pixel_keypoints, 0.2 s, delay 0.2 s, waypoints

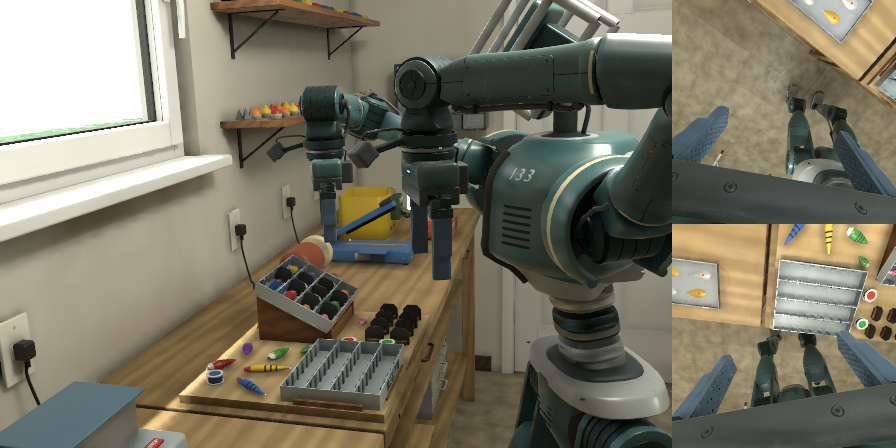R -13 6 1177, 5 97 22, -6 -21 97, 106. L 116 39 845, 5 97 22, -9 -21 97, 110. Base. Camera 603, -5 -97 -22

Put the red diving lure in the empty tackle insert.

R455424539452532556466513523 L591402500
